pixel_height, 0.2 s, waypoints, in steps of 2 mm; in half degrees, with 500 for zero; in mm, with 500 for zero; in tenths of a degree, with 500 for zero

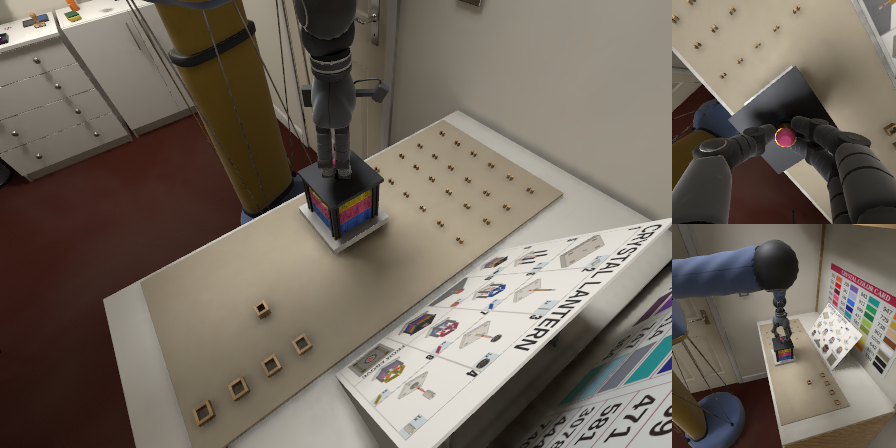R -25 413 470, -1 100 1, -12 0 -99, 18, tips 0 -22 177, 15 18 178, -15 19 179. Base. Camera 1472, -6 79 61, 100 7 0

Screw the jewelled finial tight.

R338161529499544500483t500510497i500493498m500490497 B500499500
